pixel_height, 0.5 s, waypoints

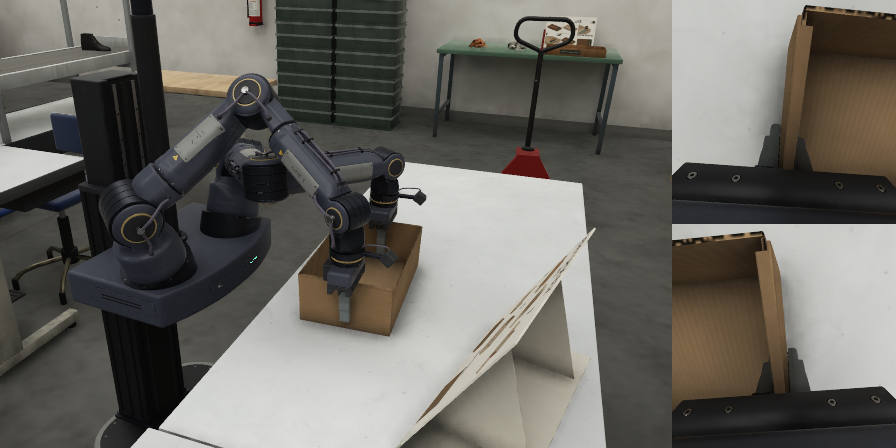R 30 649 999, 1 100 0, -30 0 -95, 9. L 125 649 1300, 0 100 0, -30 0 -95, 9. Base. Camera 684, 1 41 91, 100 -1 0

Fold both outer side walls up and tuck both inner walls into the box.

R344319019500500501505 L380252018500500500505 B500500500
